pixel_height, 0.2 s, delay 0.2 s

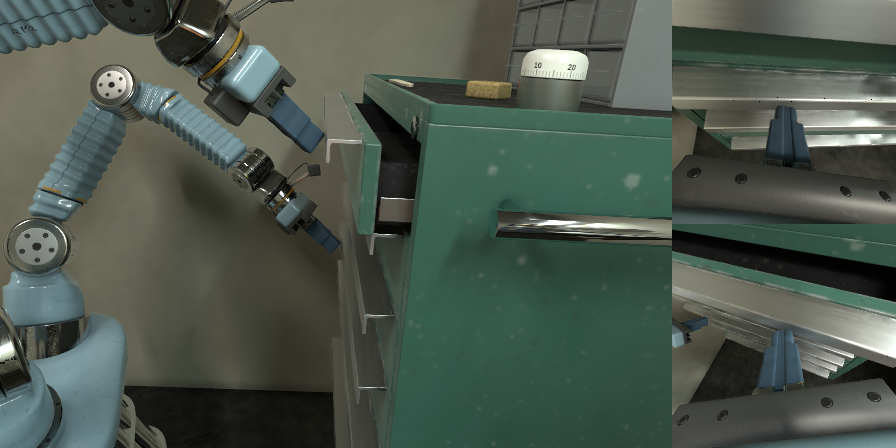R -26 91 565, 66 64 41, 53 0 -85, 0. L 14 370 948, 77 63 -11, -14 0 -99, 0. Camera 432, 2 32 95, 100 -6 0

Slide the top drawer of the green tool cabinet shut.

R349139340500500500500 L332243061500500500500
